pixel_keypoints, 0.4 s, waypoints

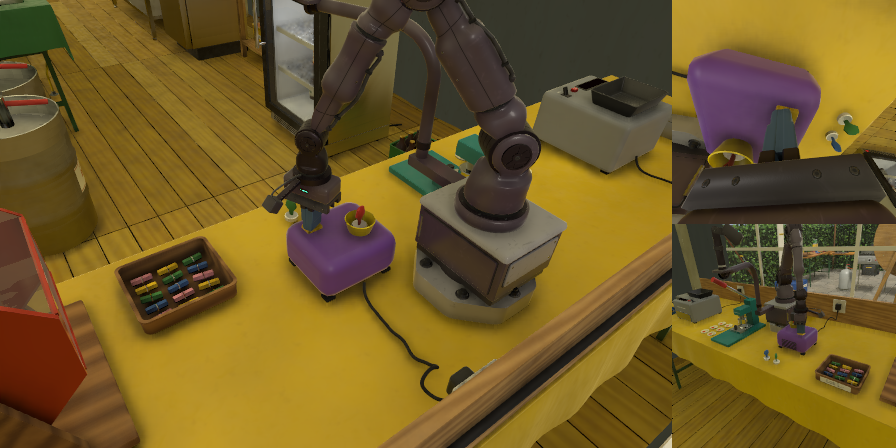R -46 -7 940, -3 77 63, -87 -33 37, 0. Camera 708, 3 -78 -63

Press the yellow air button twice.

R475413498
